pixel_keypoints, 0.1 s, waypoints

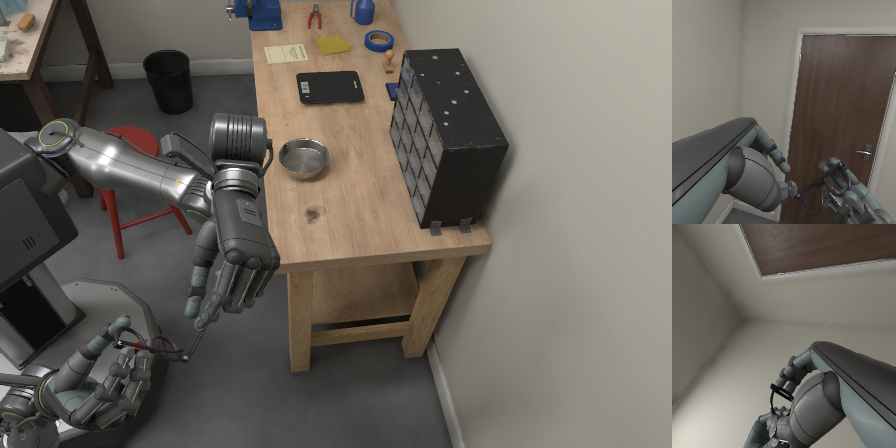R -258 148 627, 63 -76 -17, 50 56 -66, 39, tips 18 26 148, 28 82 150, 7 83 149, -12 51 66, -26 50 61. L -174 113 651, -44 90 7, -62 -36 69, 4, tips 17 -40 149, 19 -71 150, 7 -52 88, -12 -48 79, -25 -46 71. Camera 1094, 6 -62 -78

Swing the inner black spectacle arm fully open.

R238779500286659493295698508t501511498i499495498m501495498r500500500l501500500 L356533419344646492356664491t500500500i499500500m500500500r500500500l500500500
